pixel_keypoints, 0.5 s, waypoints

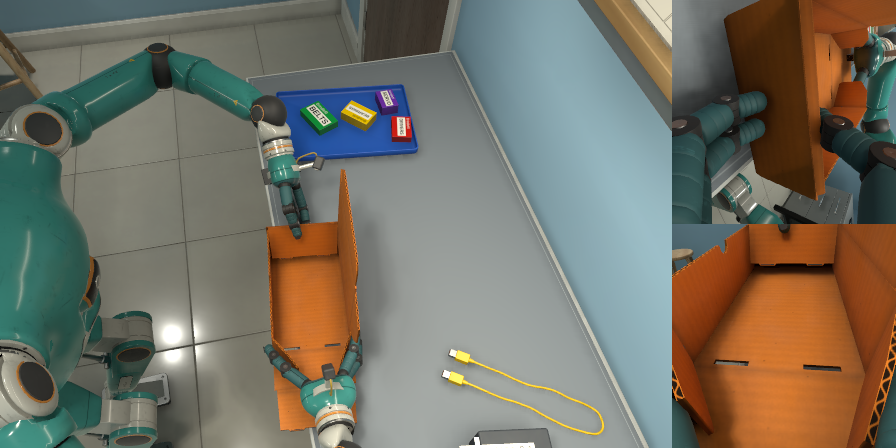R -35 207 1024, -21 -64 74, 98 -18 12, 126, tips 0 -83 141, 12 72 147, -12 69 144. L -72 12 1128, 25 97 -1, -11 2 -99, 31, tips 0 26 146, 12 -21 146, -12 -22 146. Base. Camera 991, 1 -56 -83

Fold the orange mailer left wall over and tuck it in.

R492756504439682503516656503t500515507i500491503m500477504 L449430458466519509466513482t500484496i500511497m500509498 B500501500
